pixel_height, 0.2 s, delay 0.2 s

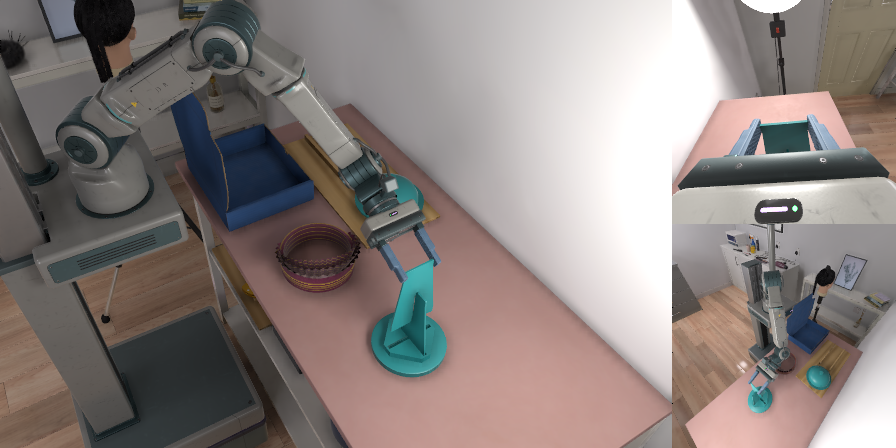R 151 846 738, 47 41 -78, -86 1 -51, 65. Base. Camera 1097, 0 70 71, 100 0 0

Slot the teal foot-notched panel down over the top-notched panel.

R415284199500500500490 B500500500
